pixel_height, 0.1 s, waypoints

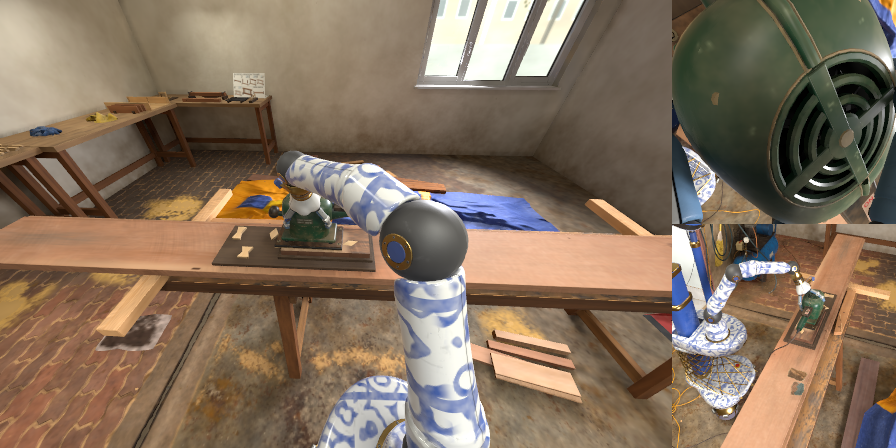R -82 433 578, 3 87 50, 88 -26 39, 140, tips 0 -81 146, 75 40 142, -59 33 149. Base. Head 1 39. Camera 660, 0 63 77, 100 0 0

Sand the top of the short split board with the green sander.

R311213227502501501486t497535505i447470506m552483494 B500500500 E499500
